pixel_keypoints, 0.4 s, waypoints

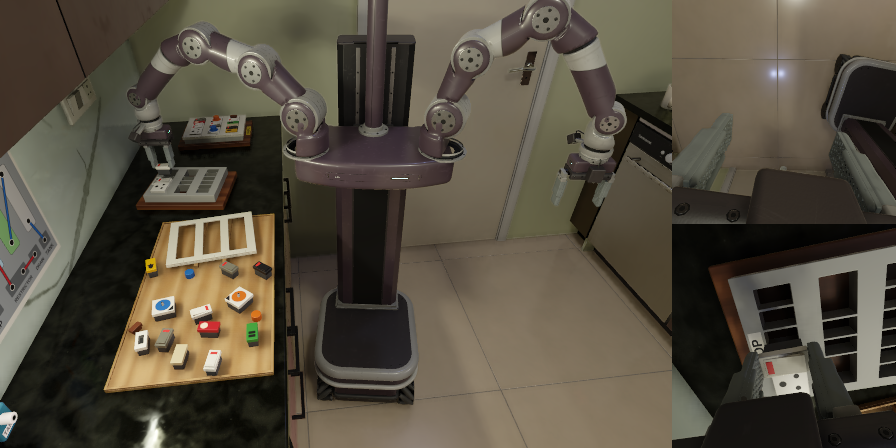R -555 -196 1369, 3 80 60, 100 -1 -3, 44. L 623 -63 1104, 2 79 61, -100 -3 6, 94. Base. Camera 770, -2 -79 -61

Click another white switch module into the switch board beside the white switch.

R317359507320410507335410507 L754402500 B500500500
